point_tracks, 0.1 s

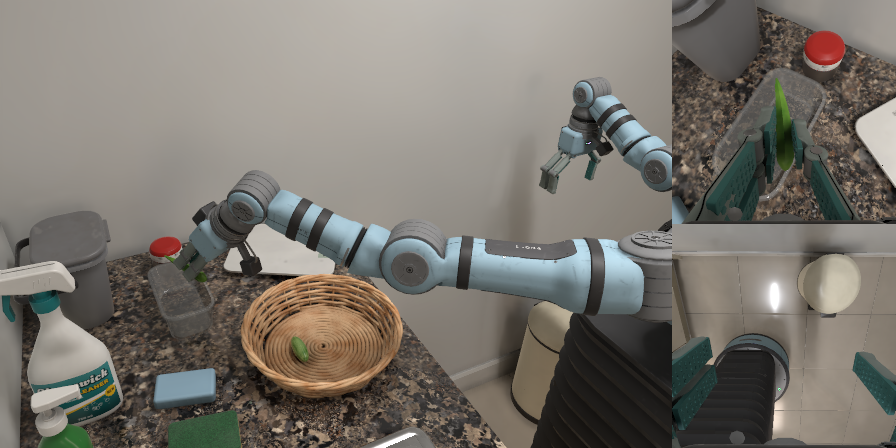R 565 -97 1347, 0 84 55, 91 -23 35, 120. L -246 67 949, -56 46 69, 54 -43 72, 14. Camera 686, 0 -84 -55
0: (578.9, 137.9, 1.281)
1: (544.8, 189.3, 1.323)
2: (588.8, 177.5, 1.371)
10: (220.8, 231.1, 0.866)
11: (198.6, 257.6, 0.961)
12: (184.0, 267.1, 0.936)

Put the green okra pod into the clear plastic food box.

0: (579.0, 137.9, 1.282)
1: (544.9, 189.3, 1.323)
2: (588.8, 177.5, 1.371)
10: (219.3, 233.7, 0.866)
11: (195.0, 260.7, 0.958)
12: (183.3, 268.5, 0.938)
